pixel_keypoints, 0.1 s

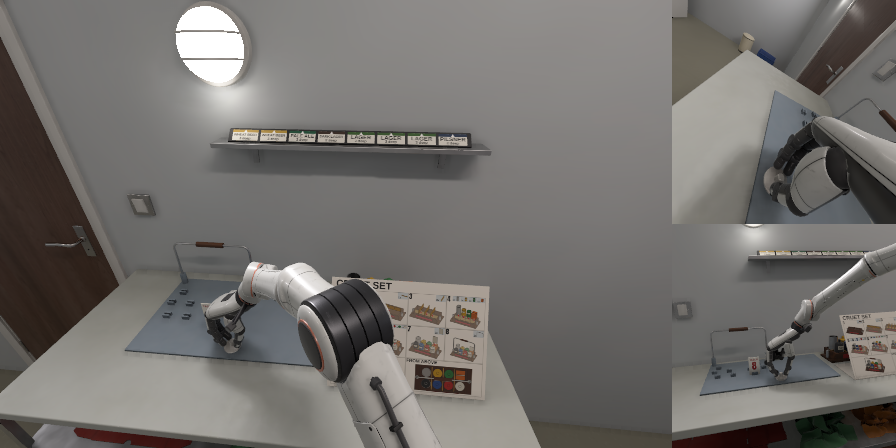R -320 353 877, 0 87 49, -93 -18 32, 20, tips 22 46 177, 34 87 178, 9 87 178, -14 57 94, -30 55 85. Base. Camera 784, 0 -87 -49

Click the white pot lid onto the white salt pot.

R387629500399673501390669498t500502500i500497500m500498500r500500500l501500500 B500500500
